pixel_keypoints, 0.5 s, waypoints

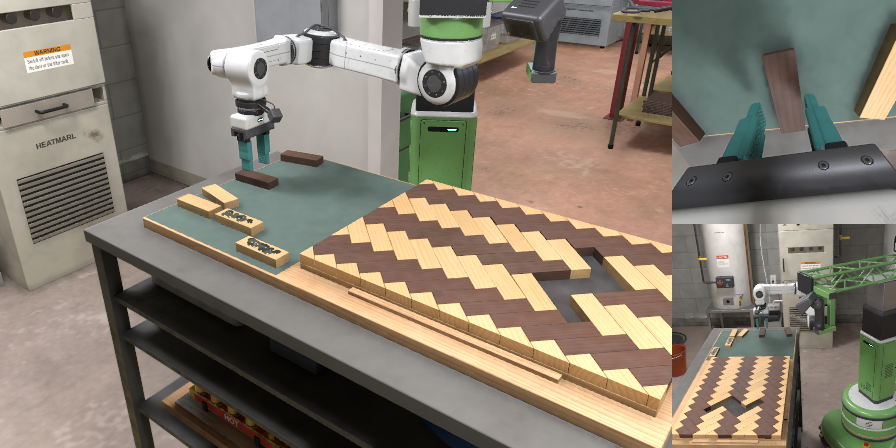R -189 -146 1497, 2 89 45, -59 37 -72, 46. Base. Camera 618, -2 -89 -45

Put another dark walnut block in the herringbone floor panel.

R415349505429415505410429505 B500500500
